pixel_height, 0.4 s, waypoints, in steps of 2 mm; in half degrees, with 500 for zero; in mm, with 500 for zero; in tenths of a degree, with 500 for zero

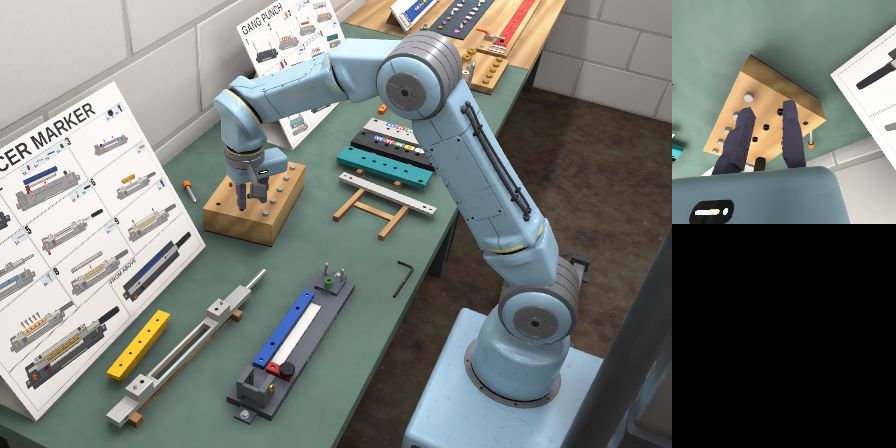R -103 750 999, 0 100 -1, -84 0 -54, 31. Base. Camera 1717, 5 62 78, 100 -9 0

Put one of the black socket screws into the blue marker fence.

R240191484501476500500 B500500500
